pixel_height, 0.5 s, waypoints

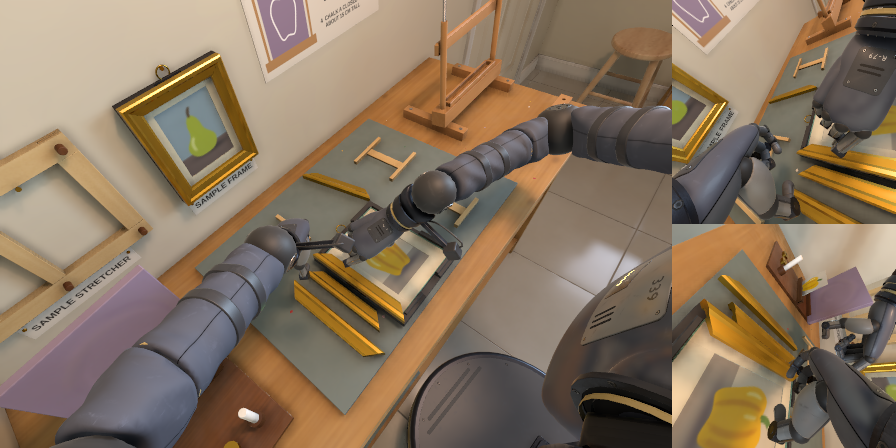R -8 630 382, -21 91 35, -86 0 -52, 25, tips 16 19 106, 16 75 108, 6 44 74, -10 40 66, -21 39 60. L -126 582 348, 0 100 0, 5 -1 -100, 25, tips 16 -19 107, 17 -75 108, 6 -44 74, -10 -40 66, -21 -39 60. Base. Camera 691, -9 80 59, 99 11 0

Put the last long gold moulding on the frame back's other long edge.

R364251060500500500501t500500500i500500500m500500501r500500500l501500499 L306256109500500500500t500500500i500500500m500500499r500500500l500500500 B500500537
